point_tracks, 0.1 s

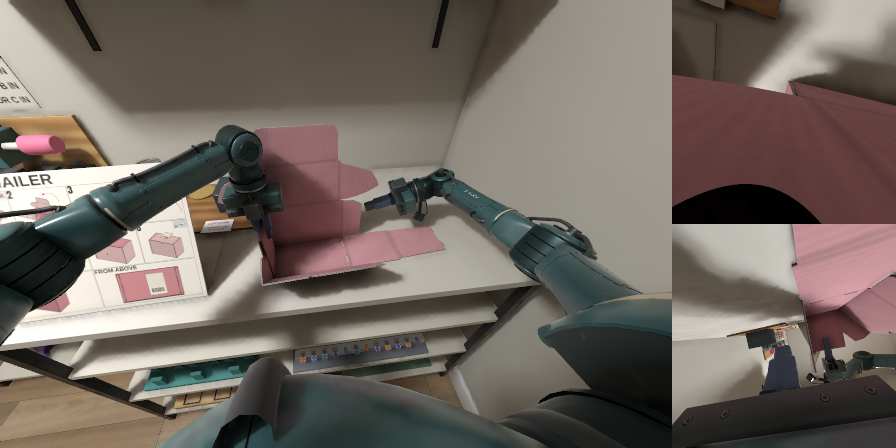R 96 -53 655, -94 29 18, 6 66 -75, 0. L -169 21 529, 0 76 66, 98 -13 14, 9. Base. Head -15 41. Camera 1290, 0 -75 -66
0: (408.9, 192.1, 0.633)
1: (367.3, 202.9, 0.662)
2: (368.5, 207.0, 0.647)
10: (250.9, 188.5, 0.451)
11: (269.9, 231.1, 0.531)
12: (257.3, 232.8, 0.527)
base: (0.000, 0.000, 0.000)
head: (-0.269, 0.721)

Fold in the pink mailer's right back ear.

0: (409.1, 192.3, 0.633)
1: (367.4, 203.0, 0.662)
2: (368.6, 207.1, 0.647)
10: (251.6, 188.9, 0.451)
11: (268.5, 231.7, 0.531)
12: (259.7, 232.9, 0.529)
head: (-0.268, 0.721)
